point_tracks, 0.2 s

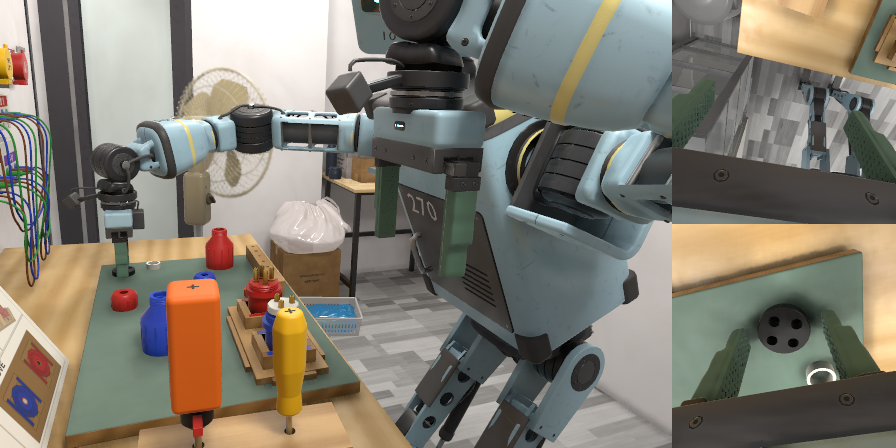R -429 84 973, -4 97 25, -37 -25 90, 62. L 74 17 451, -3 97 25, -37 -25 90, 110. Base. Camera 383, 5 -97 -25
0: (117.8, 206.4, 0.943)
1: (121.5, 271.3, 0.936)
2: (122.7, 258.1, 1.010)
10: (424.1, 109.3, 0.421)
11: (382.4, 223.6, 0.510)
12: (454.8, 263.5, 0.393)
base: (0.000, 0.000, 0.000)

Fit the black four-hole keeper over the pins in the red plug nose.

0: (118.1, 209.4, 0.944)
1: (121.7, 274.2, 0.938)
2: (122.9, 260.8, 1.011)
10: (424.1, 109.2, 0.421)
11: (382.4, 223.6, 0.510)
12: (454.8, 263.4, 0.393)
